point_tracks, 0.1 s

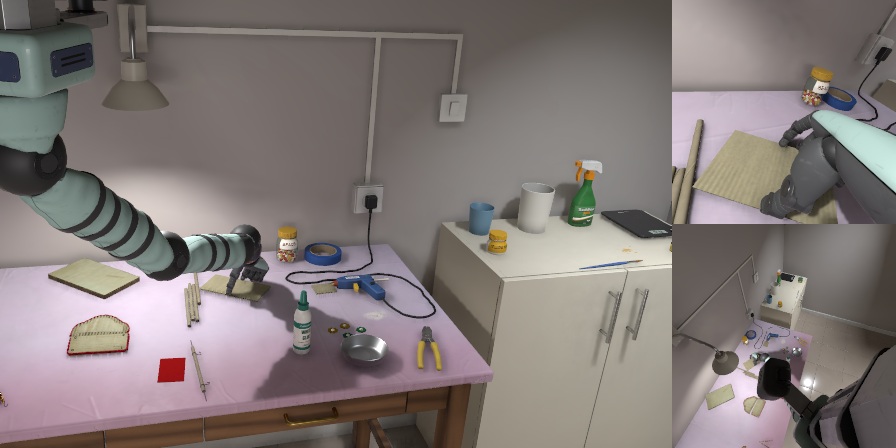R -263 160 1787, -39 79 47, 42 -30 86, 47, tips 15 3 125, 24 85 126, 5 45 63, -12 43 56, -28 40 51. Base. Camera 860, 6 -92 -38
0: (252.2, 247.8, 1.731)
1: (230.8, 287.1, 1.759)
2: (244.4, 277.7, 1.816)
3: (0.015, 0.003, 0.125)
4: (0.024, 0.085, 0.126)
5: (0.005, 0.045, 0.063)
6: (-0.012, 0.043, 0.056)
7: (-0.028, 0.040, 0.051)
base: (0.000, 0.000, 0.000)

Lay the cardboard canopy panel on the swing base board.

0: (252.5, 243.3, 1.726)
1: (232.8, 281.6, 1.761)
2: (243.2, 274.4, 1.805)
3: (0.015, 0.013, 0.125)
4: (0.023, 0.076, 0.126)
6: (-0.012, 0.043, 0.057)
7: (-0.027, 0.040, 0.052)
